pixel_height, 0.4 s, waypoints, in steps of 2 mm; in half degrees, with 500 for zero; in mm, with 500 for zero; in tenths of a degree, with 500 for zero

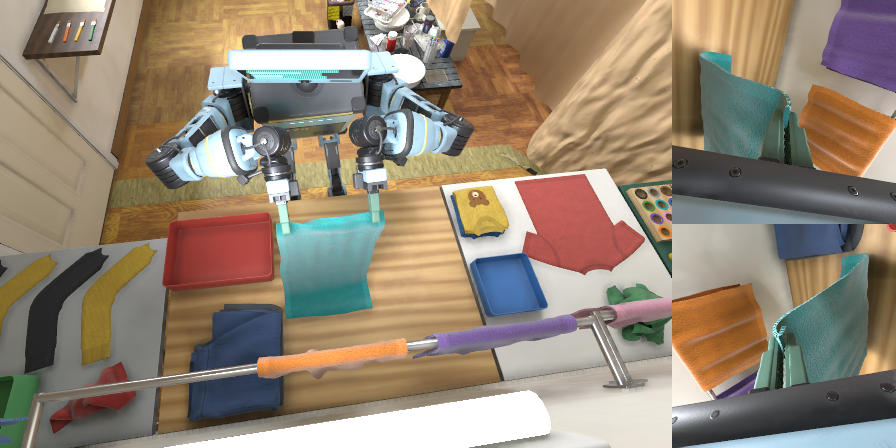R -107 709 328, 14 61 -78, -10 80 60, 5. L 113 711 364, 12 61 -78, 10 -79 -60, 3. Base. Camera 1835, 2 90 43, 100 -2 0

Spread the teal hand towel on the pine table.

R286219542518500503495 L368208541518500503497
